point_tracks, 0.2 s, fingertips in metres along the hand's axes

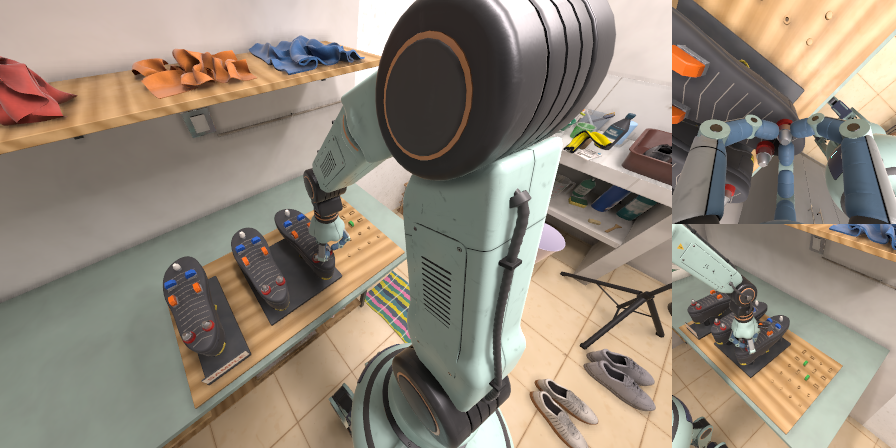R -24 79 666, 0 67 74, 70 53 -47, 16, tips 0 -15 132, 15 8 133, -12 10 133. Base. Camera 714, 0 -67 -75
0: (325.7, 222.4, 0.577)
1: (322.8, 245.9, 0.675)
2: (331.1, 253.0, 0.658)
3 thumb: (0.000, -0.015, 0.132)
4 index: (0.015, 0.008, 0.133)
5 middle: (-0.012, 0.010, 0.133)
base: (0.000, 0.000, 0.000)

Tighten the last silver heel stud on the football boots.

0: (325.7, 221.4, 0.574)
1: (320.2, 242.9, 0.677)
2: (333.9, 254.7, 0.649)
3 thumb: (0.000, -0.030, 0.133)
4 index: (0.029, 0.017, 0.135)
5 middle: (-0.028, 0.018, 0.135)
